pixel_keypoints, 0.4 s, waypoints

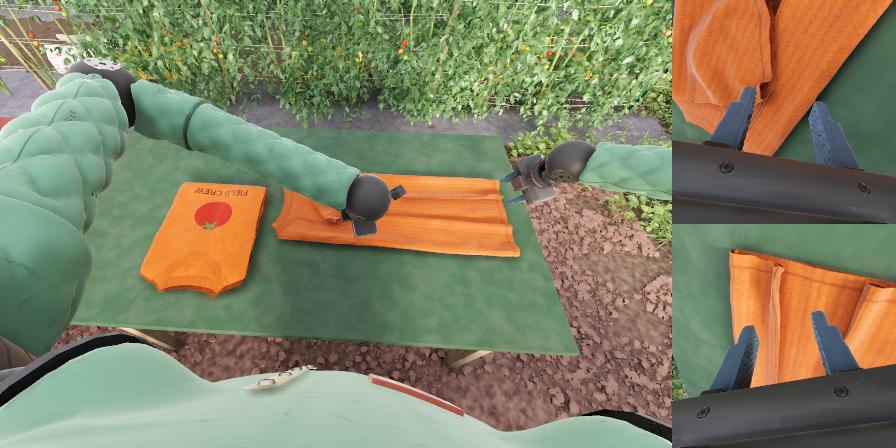R 480 -92 823, -5 18 98, 27 95 -16, 50. L 53 -14 756, -2 16 99, 19 97 -15, 50. Base. Head 8 56. Camera 741, 0 -55 -83

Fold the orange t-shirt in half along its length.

R695407542656425532674451530 L574471496566510491552475495 B500500500
